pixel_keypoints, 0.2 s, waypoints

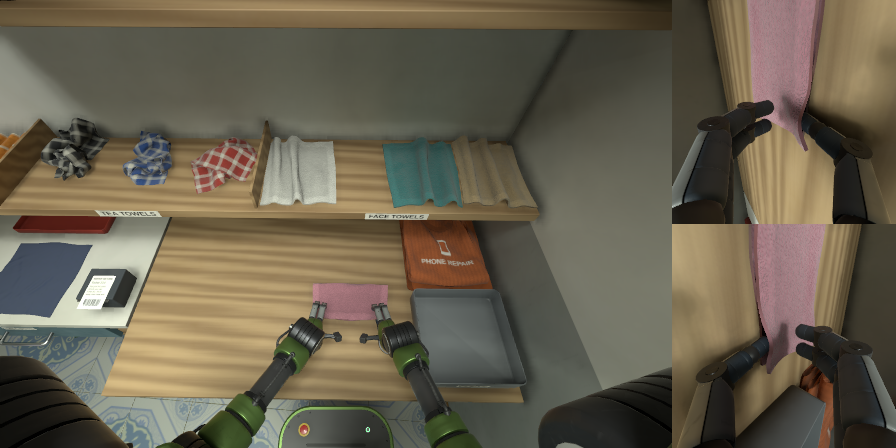R 136 292 992, -13 -26 96, -10 -96 -28, 26, tips 0 -23 145, 12 21 146, -12 20 147. L -51 288 996, 14 -27 95, -11 95 29, 26, tips 0 23 145, 12 -19 146, -12 -21 146. Base. Head 0 54. Camera 1013, 0 -58 -81

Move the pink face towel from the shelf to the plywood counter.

R552671496541643495540628498t500502500i500499500m500499499 L475668496483641495484627497t500500500i500500500m500500500 B500500500 E500500
